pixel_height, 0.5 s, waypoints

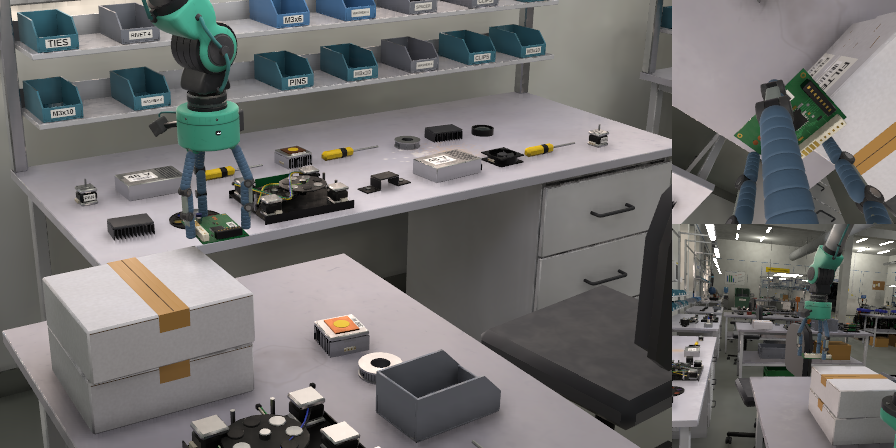R -202 628 1623, 1 100 1, 42 0 -91, 94. Camera 838, 0 36 93, 100 0 0

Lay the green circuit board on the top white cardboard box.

R164245211499500501495
